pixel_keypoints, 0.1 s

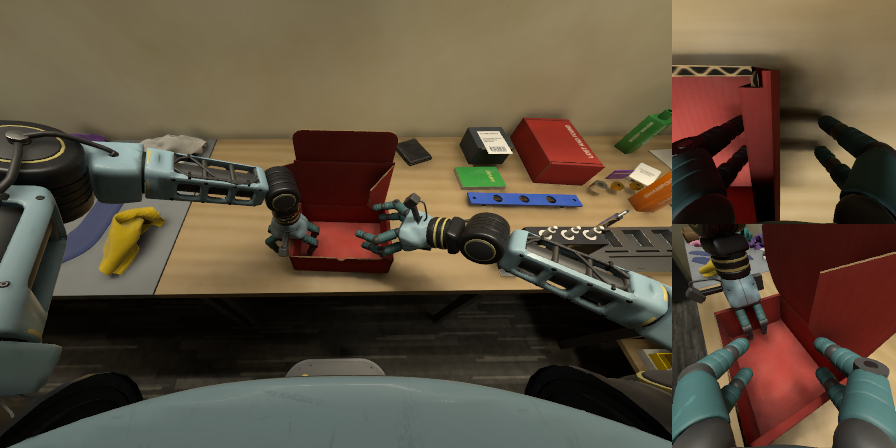R 85 4 553, -75 -9 66, 51 -71 48, 67, tips 19 -44 131, 19 39 131, -19 44 131, -19 -44 131. L -110 56 650, -1 56 83, -100 -4 2, 68, tips 19 42 127, 19 -41 127, -19 -42 127, -19 42 127. Base. Head -1 56. Camera 584, 0 -56 -83

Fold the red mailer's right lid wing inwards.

R574496528518506530535471521i500499500m500500500r500500500 L454497516442532511476534516t500499499i500492502m500498501r500500500 B500500500
